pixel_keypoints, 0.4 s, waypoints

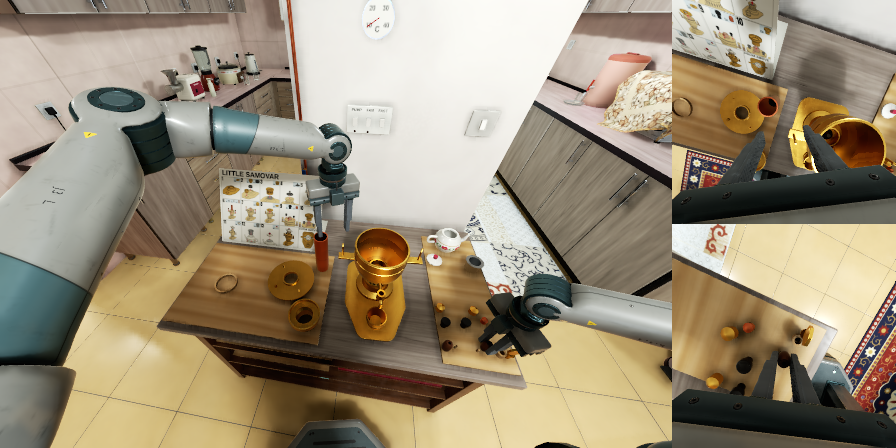R 421 334 628, 0 73 68, 13 67 -73, 22. L -8 15 670, 0 73 68, 96 -20 21, 70. Camera 1511, 0 -73 -68

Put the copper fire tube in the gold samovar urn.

R673651499648673487653684511 L481458575497500562469507570
